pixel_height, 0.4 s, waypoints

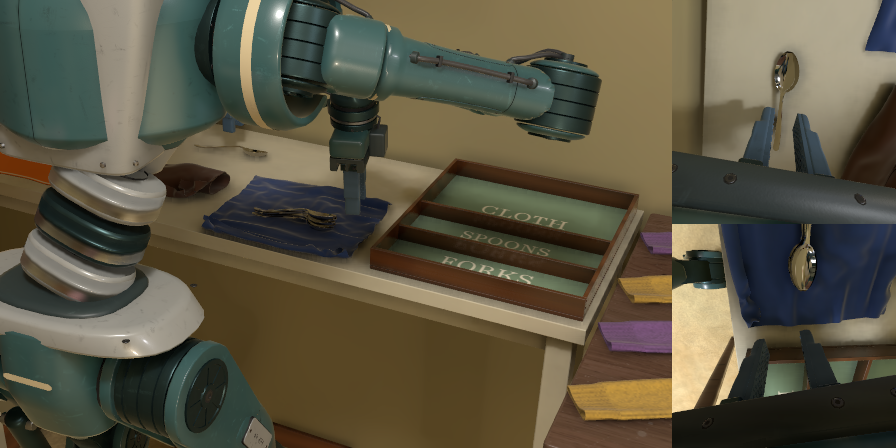R 34 638 1296, 4 100 8, 20 -9 98, 33. L -170 658 1629, 2 100 5, -41 6 -91, 21. Base. Camera 719, 0 46 89, 100 -1 0

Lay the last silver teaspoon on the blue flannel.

R369203080495492501505 L236131039501499500497 B500500500
